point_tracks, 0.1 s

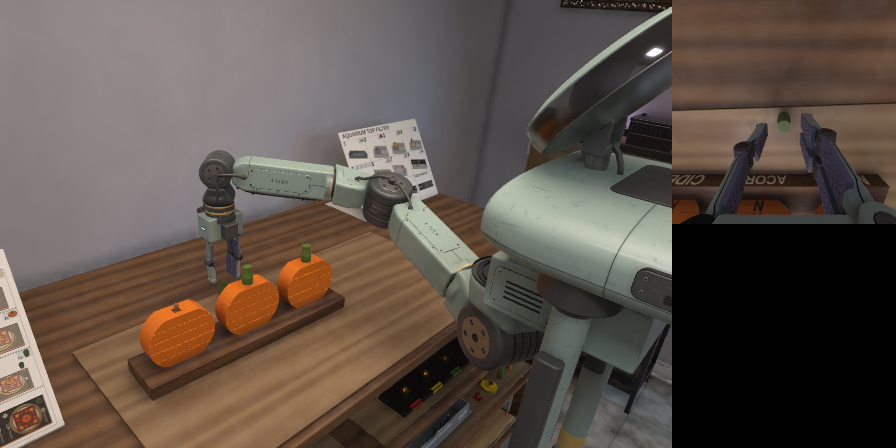R -261 109 1138, -5 91 41, 73 -25 64, 42. Base. Camera 654, 6 -91 -41
0: (219.6, 222.8, 1.088)
1: (210.0, 274.4, 1.118)
2: (233.4, 266.1, 1.157)
base: (0.000, 0.000, 0.000)

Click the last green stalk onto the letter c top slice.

0: (220.2, 229.7, 1.094)
1: (210.5, 280.8, 1.124)
2: (233.8, 272.4, 1.163)
